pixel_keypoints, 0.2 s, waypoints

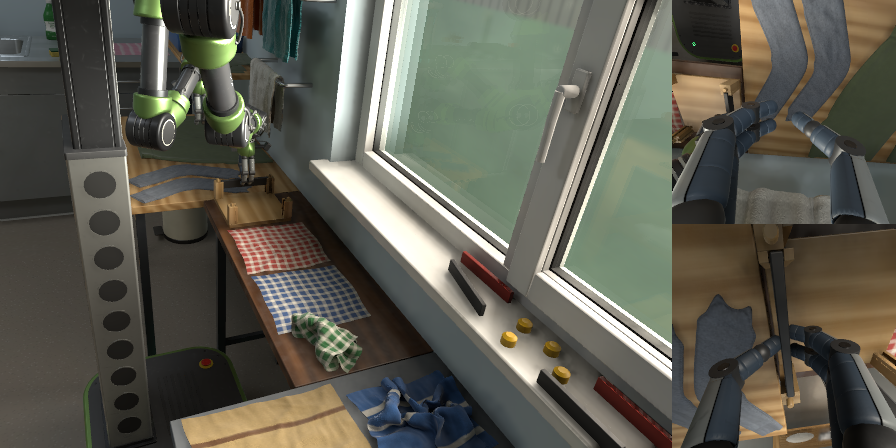R -305 -149 1768, -8 91 41, 42 41 -81, 3, tips 0 -10 144, 12 11 146, -12 11 146. L -454 -350 1746, -10 87 48, -42 -47 77, 16, tips 0 18 146, 12 -15 146, -12 -15 146. Base. Camera 822, 10 -87 -48

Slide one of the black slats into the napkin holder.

R409384502408435500409436504t500525486i500476487m500476487 L362287500362340498364343502t500500499i500500500m500500500 B500500500
